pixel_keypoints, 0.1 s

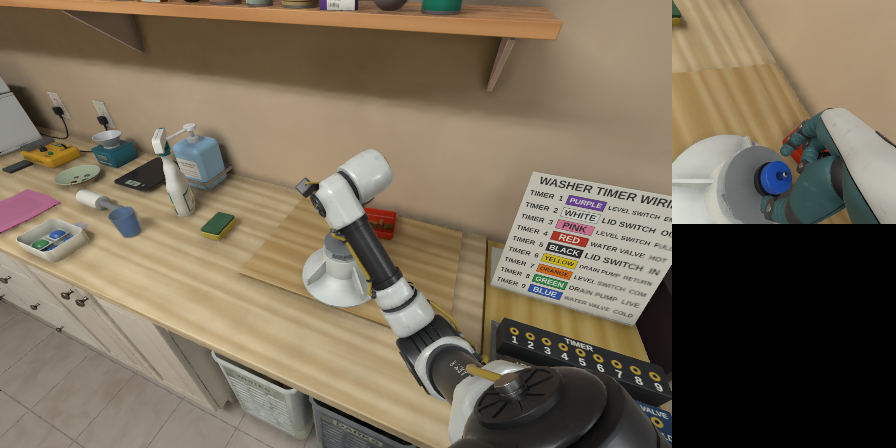R 16 3 703, -1 76 65, -16 -64 75, 30, tips 14 16 125, 16 77 126, 6 43 73, -10 41 63, -21 39 57. Base. Head -35 40. Camera 1537, 0 -76 -65

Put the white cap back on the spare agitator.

R511424471512505470507481480t501494500i500506500m500500501r500500502l500500502 B500500500
